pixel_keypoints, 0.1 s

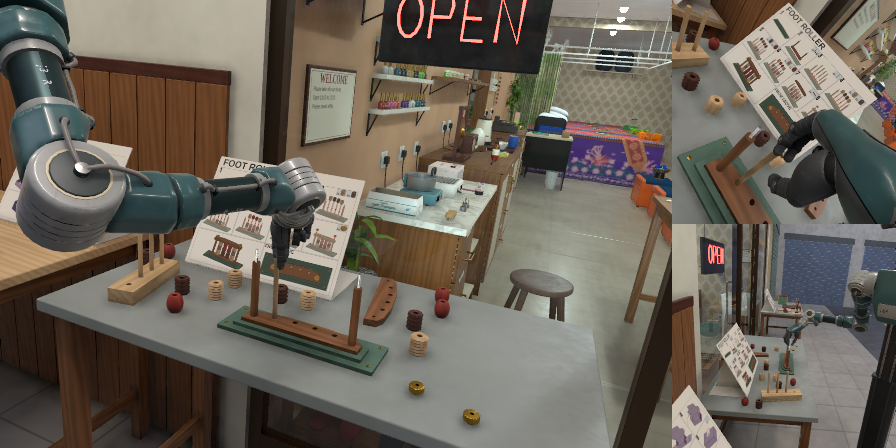R -105 62 957, -11 87 48, -9 -49 87, 21, tips 15 29 124, 24 65 125, 6 65 125, -10 40 66, -21 39 59. Base. Camera 504, 9 -96 -28

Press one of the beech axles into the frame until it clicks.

R449467504445561501445541506t500499500i500500501m501500500r500501499l500500500 B500500500
